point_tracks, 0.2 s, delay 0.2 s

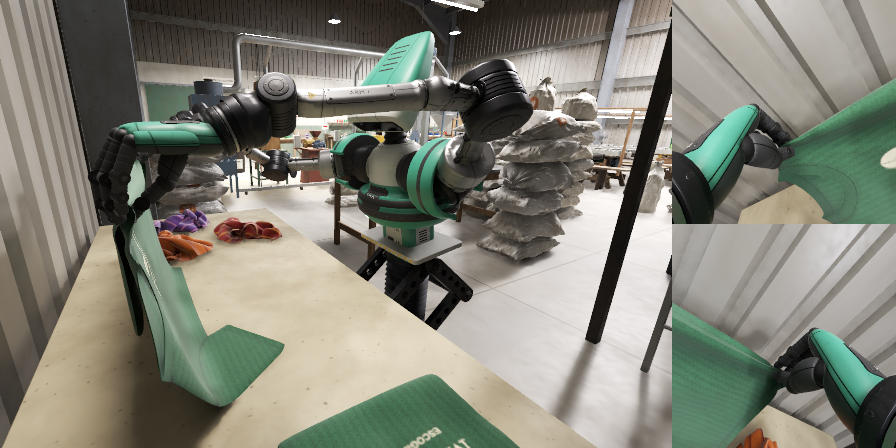R -544 -176 894, -45 89 3, -76 -36 -54, 0, tips 16 37 125, 22 52 126, 2 47 125, -12 47 122, -28 48 109. L -247 -17 380, -44 90 2, 76 36 55, 0, tips 16 -37 125, 21 -52 126, 6 -51 126, -13 -47 122, -28 -49 109. Base. Camera 1268, 1 -96 -29
0: (153.9, 118.2, 0.891)
1: (138.8, 159.9, 0.900)
2: (130.8, 156.4, 0.889)
3: (0.016, 0.037, 0.125)
4: (0.022, 0.052, 0.126)
5: (0.002, 0.047, 0.125)
6: (-0.012, 0.047, 0.122)
7: (-0.028, 0.048, 0.109)
10: (166.0, 114.6, 0.378)
11: (130.7, 211.8, 0.386)
12: (111.4, 205.2, 0.375)
13: (0.016, -0.037, 0.125)
14: (0.021, -0.052, 0.126)
15: (0.006, -0.051, 0.126)
16: (-0.013, -0.047, 0.122)
17: (-0.028, -0.049, 0.109)
base: (0.000, 0.000, 0.000)

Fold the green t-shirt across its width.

0: (149.8, 98.7, 0.877)
1: (128.9, 138.8, 0.878)
2: (121.0, 134.2, 0.867)
3: (0.021, 0.077, 0.103)
4: (0.018, 0.027, 0.114)
5: (0.005, 0.038, 0.120)
10: (156.3, 66.9, 0.360)
11: (105.5, 164.5, 0.361)
12: (85.2, 154.1, 0.350)
13: (0.020, -0.078, 0.103)
14: (0.018, -0.027, 0.114)
15: (0.005, -0.038, 0.119)
16: (-0.012, -0.046, 0.122)
